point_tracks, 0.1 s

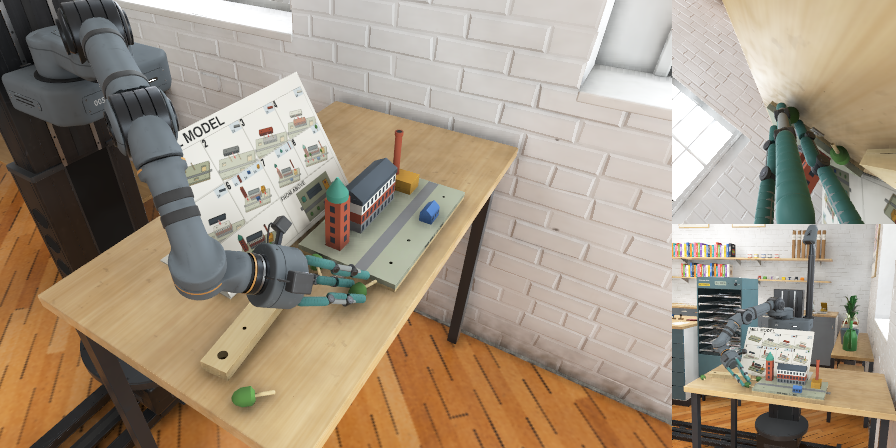R 35 111 865, 78 16 61, -45 82 35, 33. Base. Camera 650, 0 -79 -61
0: (299.7, 278.2, 0.792)
1: (361.3, 272.8, 0.856)
2: (347.8, 295.7, 0.874)
base: (0.000, 0.000, 0.000)

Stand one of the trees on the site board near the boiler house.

0: (299.2, 271.0, 0.782)
1: (360.3, 268.3, 0.848)
2: (349.0, 287.5, 0.863)
